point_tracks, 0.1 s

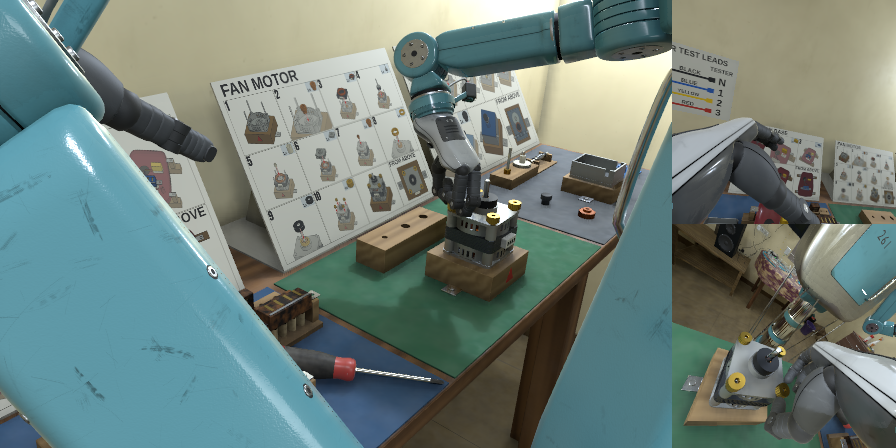R 167 -18 916, -2 90 44, 32 42 -85, 14, tips 17 27 106, 17 67 108, 6 43 74. L -132 -63 382, 32 11 94, 89 32 -33, 96, tips 15 12 123, 21 -106 124, 4 -106 125. Base. Camera 484, 2 -90 -43
0: (459.8, 130.5, 0.863)
1: (445.3, 205.9, 0.930)
2: (456.3, 215.3, 0.901)
3: (0.017, 0.027, 0.106)
4: (0.017, 0.067, 0.108)
5: (0.006, 0.043, 0.074)
10: (-67.4, 43.3, 0.269)
11: (193.0, 145.3, 0.362)
12: (44.4, 93.6, 0.401)
13: (0.015, 0.012, 0.123)
14: (0.021, -0.106, 0.124)
15: (0.004, -0.106, 0.125)
base: (0.000, 0.000, 0.000)

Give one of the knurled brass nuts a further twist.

0: (459.9, 130.8, 0.863)
1: (445.9, 206.6, 0.929)
2: (455.7, 215.0, 0.903)
3: (0.017, 0.030, 0.106)
4: (0.018, 0.064, 0.108)
10: (-67.2, 43.3, 0.269)
11: (193.1, 145.2, 0.362)
12: (44.5, 93.6, 0.401)
